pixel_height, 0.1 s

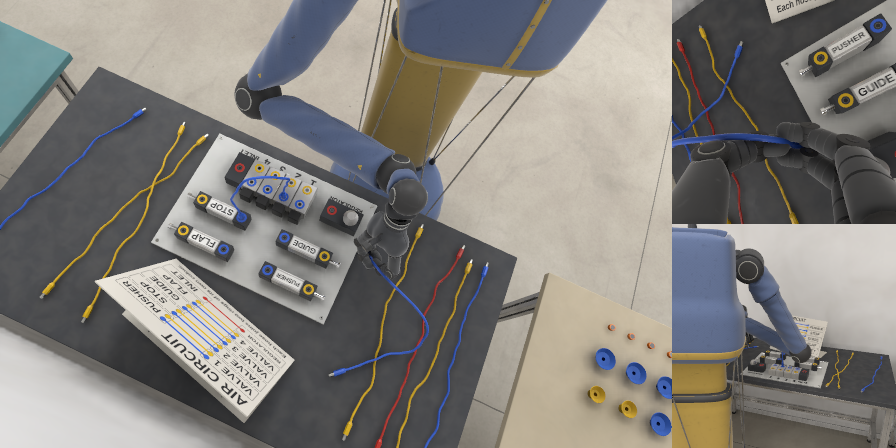R 207 1105 277, -12 94 -31, -57 19 80, 0, tips 0 -5 155, 15 1 159, -15 2 157. Base. Camera 1251, 10 94 32, 99 -10 0

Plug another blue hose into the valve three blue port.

R378257120508515489500t500511493i500488491m500492496 B500500500
